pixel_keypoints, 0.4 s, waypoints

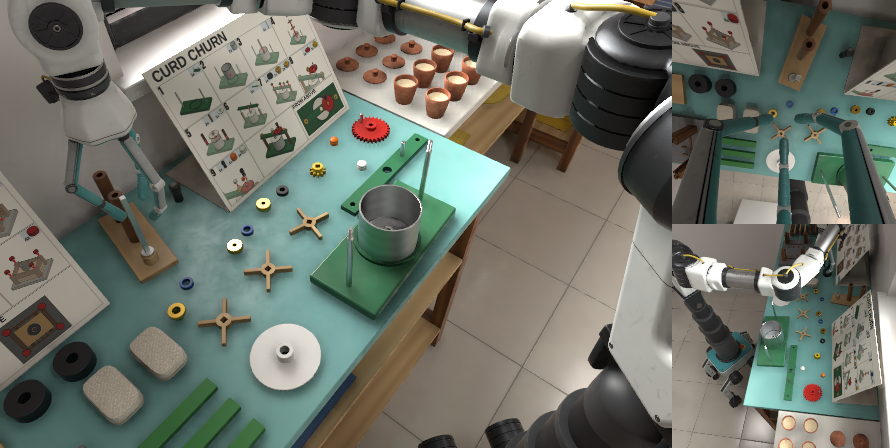R -287 -25 728, 0 66 76, 86 -39 34, 38, tips 0 -25 199, 22 13 199, -23 13 199. Base. Camera 1556, 0 -65 -76

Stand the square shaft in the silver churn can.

R251355572265457564294437563t500505500i494497499m507496499 B500500500
